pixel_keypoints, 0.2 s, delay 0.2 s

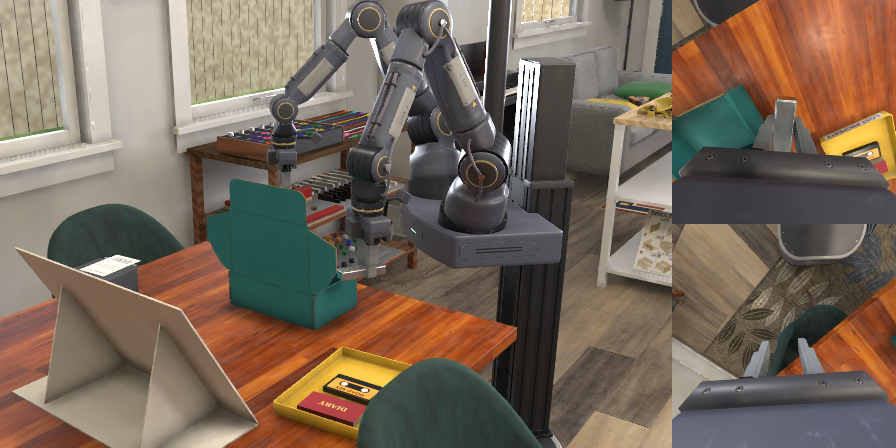R -138 -90 2145, 0 95 31, 23 30 -92, 40. L 64 93 1649, 0 95 31, 43 28 -86, 26. Base. Camera 734, 0 -95 -31

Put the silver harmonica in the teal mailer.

R448384500446445500450453500 L489481539496563544482557533 B500500500
